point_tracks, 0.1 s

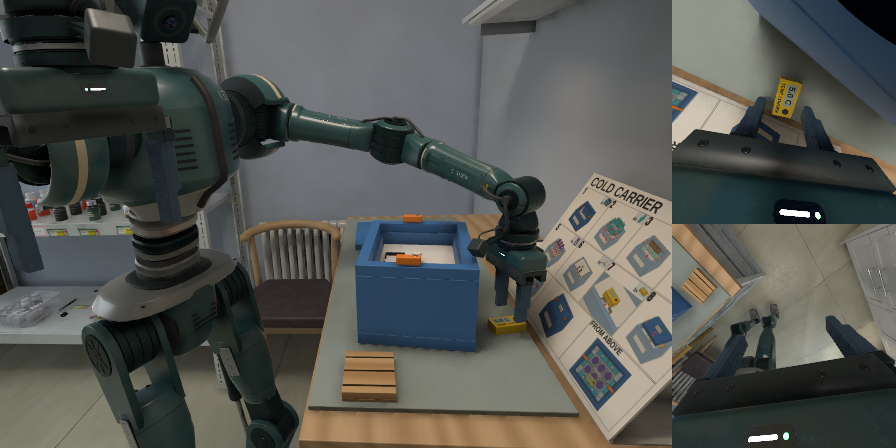R -186 3 333, 5 95 31, -49 29 -82, 110. L 319 152 745, 5 95 30, -17 -29 94, 51. Base. Camera 445, -5 -95 -31
0: (70.5, 70.3, 0.296)
1: (172.1, 206.2, 0.387)
2: (17.1, 255.0, 0.280)
10: (514.8, 244.5, 0.709)
11: (499.0, 297.0, 0.778)
12: (521.1, 315.6, 0.712)
base: (0.000, 0.000, 0.000)

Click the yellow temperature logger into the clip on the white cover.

0: (70.5, 70.4, 0.296)
1: (172.1, 206.3, 0.387)
2: (17.1, 255.1, 0.280)
10: (511.9, 255.5, 0.716)
11: (496.2, 306.3, 0.786)
12: (517.2, 325.8, 0.720)
